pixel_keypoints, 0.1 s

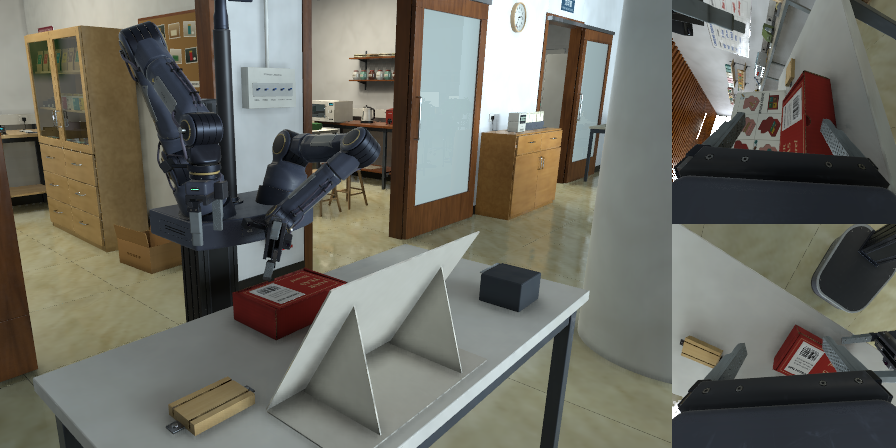R -280 18 1130, 0 97 26, 13 -26 96, 110. L -165 82 1307, -1 43 -90, -20 88 42, 110. Base. Camera 538, 1 -97 -26

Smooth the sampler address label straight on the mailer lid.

R369430500 L440508502431571502438505503 B500500500
